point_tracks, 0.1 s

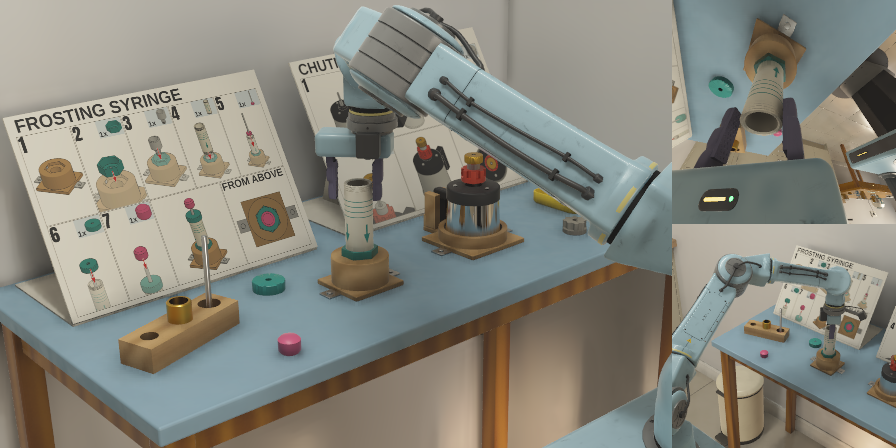R 52 -46 1573, 3 94 34, 98 4 -20, 51. Base. Camera 644, -3 -94 -34
0: (370.8, 106.6, 1.532)
1: (347.3, 189.0, 1.580)
2: (397.1, 190.9, 1.566)
base: (0.000, 0.000, 0.000)

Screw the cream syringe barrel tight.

0: (371.0, 105.1, 1.532)
1: (347.7, 188.0, 1.578)
2: (397.8, 189.0, 1.567)
